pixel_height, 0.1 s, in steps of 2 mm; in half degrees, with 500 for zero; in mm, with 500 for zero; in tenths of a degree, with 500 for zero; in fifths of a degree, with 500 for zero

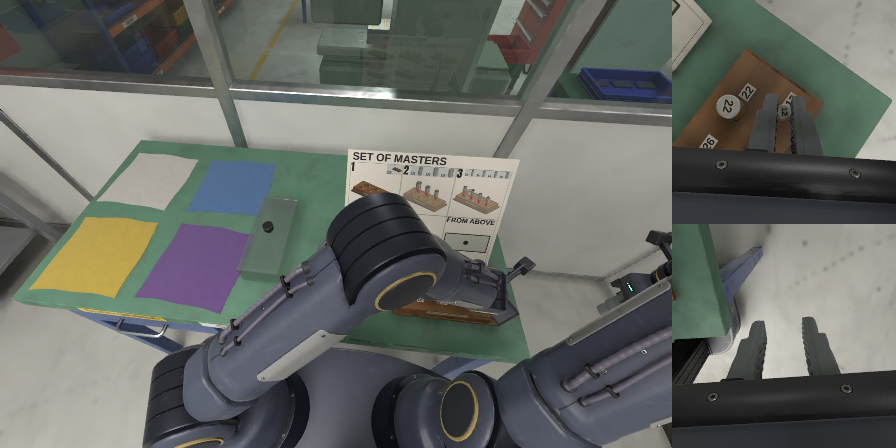R 578 579 198, 0 100 0, 100 0 -9, 31. L 371 647 246, 52 82 24, 42 0 -91, 10. Base. Head 5 54. Camera 1581, 0 81 59, 100 0 0

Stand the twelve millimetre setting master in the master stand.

R614309501 L492298467500500500490 B500500500 E499500
